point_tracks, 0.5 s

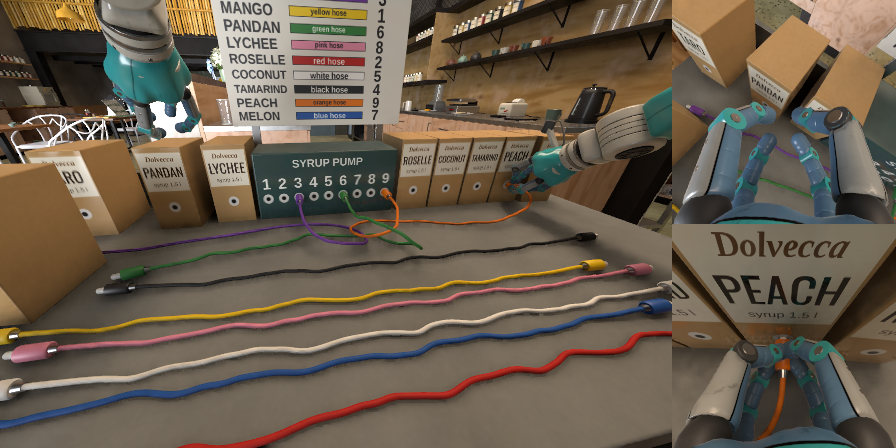R 455 -106 607, -16 21 96, 78 63 -1, 5, tips 0 -4 120, 5 0 121, 0 15 121, -18 0 122. L -263 -159 368, -42 30 86, 13 -92 38, 25, tips 0 19 123, 19 0 123, 0 -19 123, -20 0 124. Base. Head -20 27. Camera 248, 0 -89 -46
0: (566.7, 158.9, 0.492)
1: (511.0, 178.0, 0.607)
2: (519.0, 184.3, 0.607)
3: (0.000, -0.004, 0.120)
4: (0.005, 0.000, 0.121)
5: (0.000, 0.015, 0.121)
6: (-0.018, 0.000, 0.122)
10: (142.5, 46.3, 0.265)
11: (169.6, 108.3, 0.377)
12: (157.8, 130.5, 0.360)
13: (0.000, 0.019, 0.123)
14: (0.019, 0.000, 0.123)
15: (0.000, -0.019, 0.123)
16: (-0.020, 0.000, 0.124)
base: (0.000, 0.000, 0.000)
head: (-0.356, 0.478)

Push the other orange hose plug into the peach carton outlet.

0: (561.0, 157.6, 0.502)
1: (508.1, 177.1, 0.618)
2: (514.2, 182.0, 0.617)
3: (0.000, 0.016, 0.104)
4: (-0.024, 0.000, 0.095)
5: (0.000, -0.016, 0.098)
6: (0.015, 0.000, 0.098)
10: (143.4, 47.0, 0.267)
11: (170.1, 108.8, 0.378)
12: (158.4, 130.8, 0.361)
15: (0.000, -0.020, 0.124)
16: (-0.019, 0.000, 0.124)
